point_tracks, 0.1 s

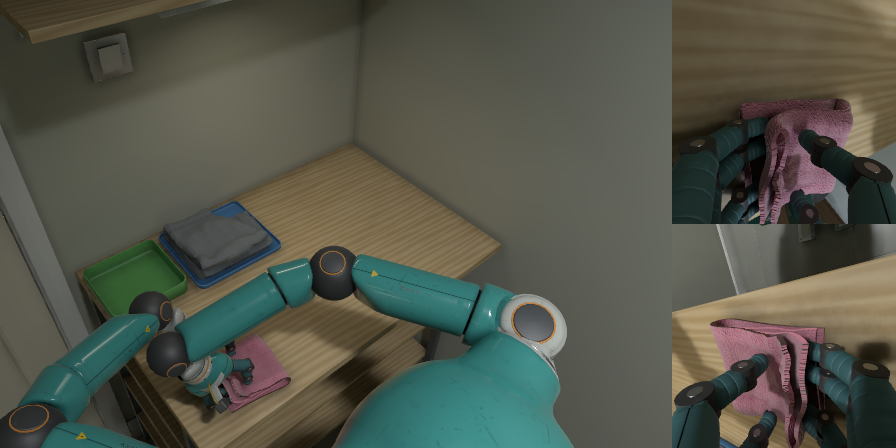R -194 320 1099, 32 47 82, -78 63 -5, 27, tips 0 -23 145, 12 21 146, -12 22 146. L -235 275 1147, 36 53 77, 75 -65 10, 26, tips 0 22 145, 12 -21 146, -12 -21 146. Base. Camera 1820, 4 -74 -67
0: (204.8, 370.8, 1.000)
1: (245.5, 378.4, 1.100)
2: (226.8, 393.8, 1.097)
3: (0.000, -0.023, 0.145)
4: (0.012, 0.021, 0.146)
5: (-0.012, 0.022, 0.146)
10: (187.2, 335.5, 1.054)
11: (228.8, 349.7, 1.149)
12: (211.4, 365.0, 1.144)
13: (0.000, 0.022, 0.145)
14: (0.012, -0.021, 0.146)
15: (-0.012, -0.021, 0.146)
base: (0.000, 0.000, 0.000)

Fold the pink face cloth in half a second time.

0: (204.8, 370.5, 0.999)
1: (245.5, 378.2, 1.099)
2: (226.8, 393.5, 1.097)
4: (0.012, 0.022, 0.146)
5: (-0.012, 0.021, 0.146)
10: (187.1, 335.2, 1.053)
11: (228.8, 349.3, 1.148)
12: (211.3, 364.7, 1.143)
14: (0.012, -0.021, 0.147)
15: (-0.012, -0.022, 0.146)
